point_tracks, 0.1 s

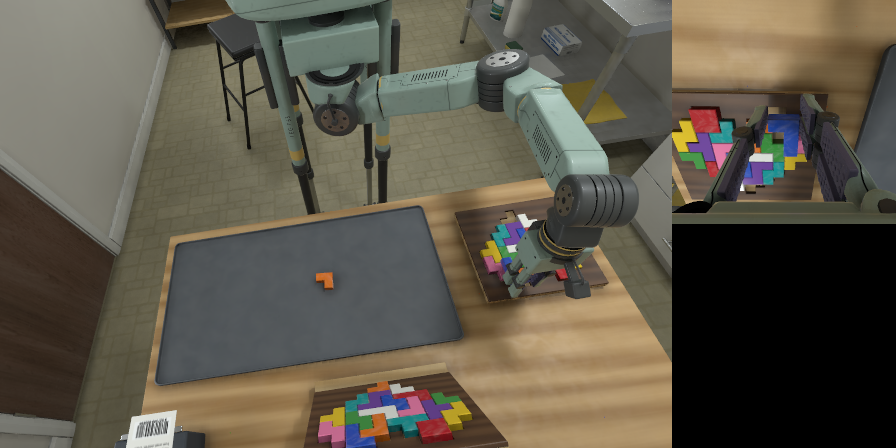R 352 105 655, 9 55 83, -99 16 0, 34. Base. Camera 704, -10 -55 -83
0: (551.2, 248.0, 0.556)
1: (538.6, 277.4, 0.655)
2: (509.9, 282.1, 0.655)
base: (0.000, 0.000, 0.000)

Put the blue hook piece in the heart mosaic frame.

0: (556.0, 248.9, 0.562)
1: (541.1, 278.3, 0.661)
2: (516.9, 282.2, 0.662)
